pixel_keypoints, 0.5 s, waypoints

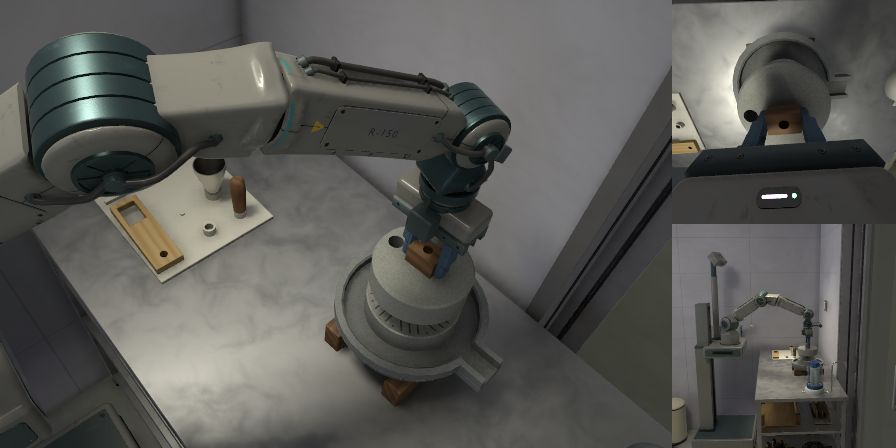R 120 43 768, -7 65 76, 71 57 -42, 44. Base. Camera 807, 6 -64 -77

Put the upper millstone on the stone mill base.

R601475530569546524599580530 B500500500
